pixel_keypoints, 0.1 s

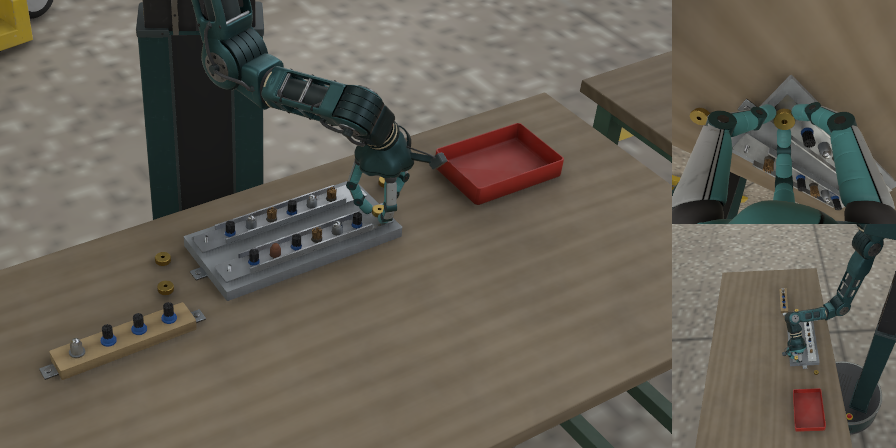R 76 -28 1930, -4 78 63, -70 43 -57, 23, tips 0 -20 152, 17 10 153, -17 10 153. Base. Camera 1229, 4 -78 -63

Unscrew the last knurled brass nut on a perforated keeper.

R547390500555472497529477503t500498500i503502500m499501499 B500500500
